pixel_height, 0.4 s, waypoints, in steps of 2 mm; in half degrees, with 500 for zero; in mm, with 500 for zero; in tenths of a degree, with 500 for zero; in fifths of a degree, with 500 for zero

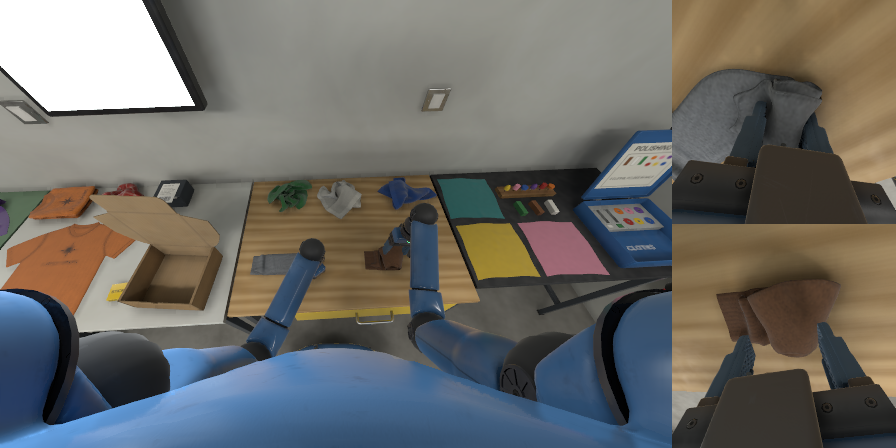R 225 761 393, -17 98 -1, 98 17 6, 68. L -94 825 336, -10 99 11, 63 15 -76, 37. Base. Head 0 56. Camera 1642, 0 83 56, 100 0 0

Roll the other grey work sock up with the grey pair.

R394249440500500500500 L311270409505500505490 B500500500
